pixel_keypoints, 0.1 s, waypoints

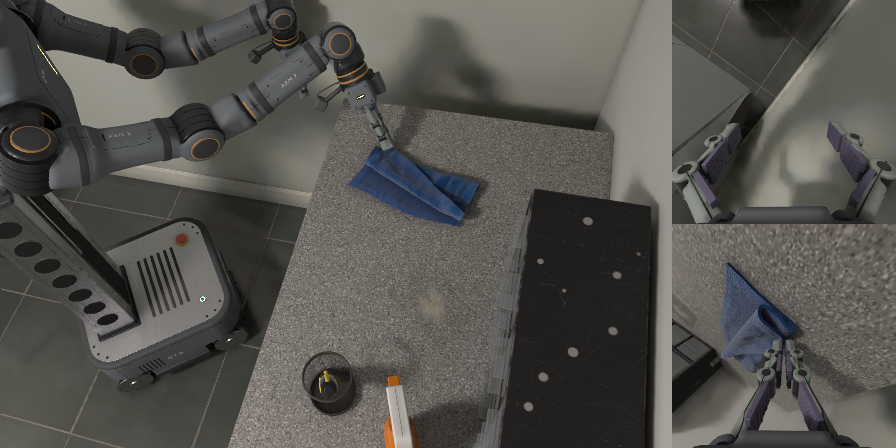R 104 -175 1307, 44 78 45, 7 -53 85, 2. L -102 -365 1607, 11 50 86, -40 -77 50, 106. Camera 1949, -11 -50 -86

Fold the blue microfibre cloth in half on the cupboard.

R521291483547368488547363484 L452234500451263500469311500
